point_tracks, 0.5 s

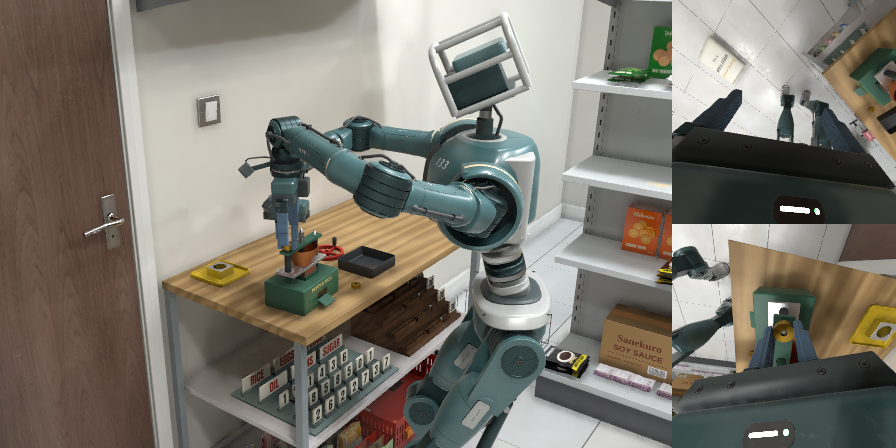R -127 53 1884, 0 93 36, -97 -8 22, 27. L -100 11 1521, 0 94 35, 11 -35 93, 110. Base. Camera 904, 0 -93 -35
0: (285.2, 199.9, 1.841)
1: (295.1, 244.1, 1.879)
2: (278.0, 242.6, 1.889)
10: (286.2, 173.6, 1.479)
11: (292.9, 217.6, 1.582)
12: (282.1, 239.8, 1.461)
base: (0.000, 0.000, 0.000)

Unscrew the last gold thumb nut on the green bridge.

0: (284.9, 200.1, 1.839)
1: (288.9, 242.4, 1.889)
2: (283.7, 244.8, 1.875)
10: (286.1, 173.7, 1.478)
11: (292.7, 217.7, 1.581)
12: (281.9, 239.9, 1.461)
